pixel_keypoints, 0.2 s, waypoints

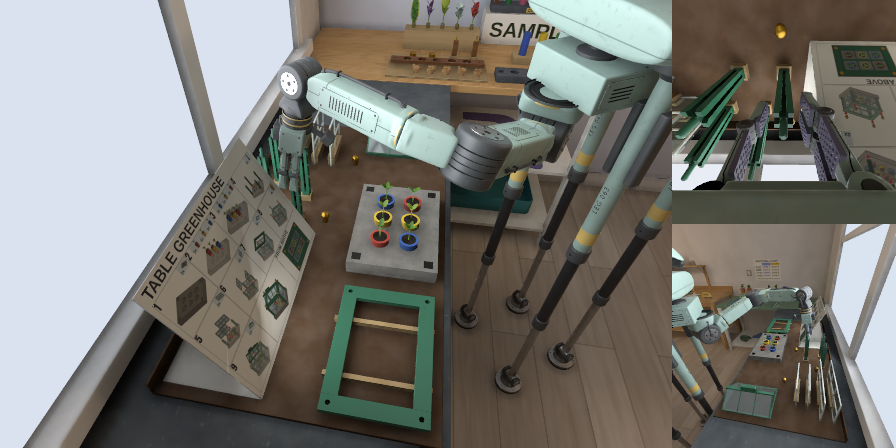R -105 -113 989, -15 69 71, -19 68 -70, 40. Base. Camera 750, -2 -72 -69

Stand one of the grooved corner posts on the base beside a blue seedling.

R459369507458420507451444507 B500500500
